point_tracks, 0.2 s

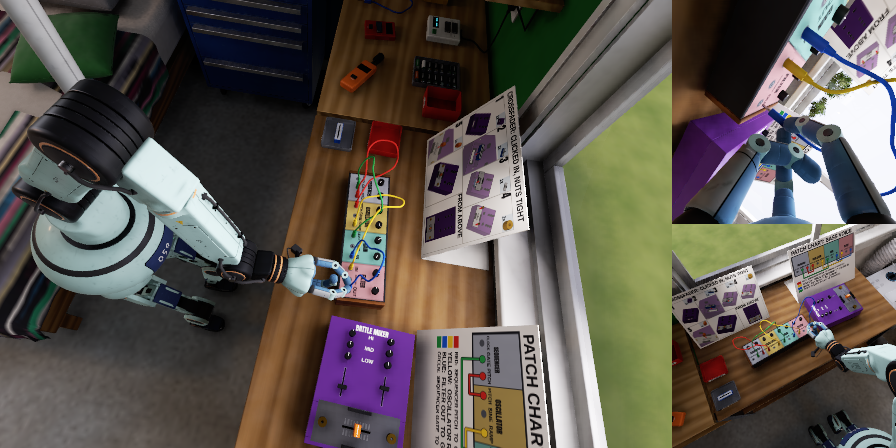R 19 144 790, 90 28 34, 43 -41 -80, 13, tips 0 27 99, 7 4 146, -7 4 146. Base. Camera 1759, 6 -42 -90
0: (295.2, 272.8, 0.749)
1: (340.1, 286.2, 0.803)
2: (346.5, 282.5, 0.776)
3: (0.000, 0.027, 0.099)
4: (0.007, 0.004, 0.146)
5: (-0.007, 0.004, 0.146)
base: (0.000, 0.000, 0.000)

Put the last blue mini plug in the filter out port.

0: (295.3, 273.5, 0.753)
1: (341.2, 286.0, 0.802)
2: (345.0, 283.8, 0.786)
3: (0.000, 0.027, 0.100)
4: (-0.003, 0.003, 0.141)
5: (0.003, 0.003, 0.141)
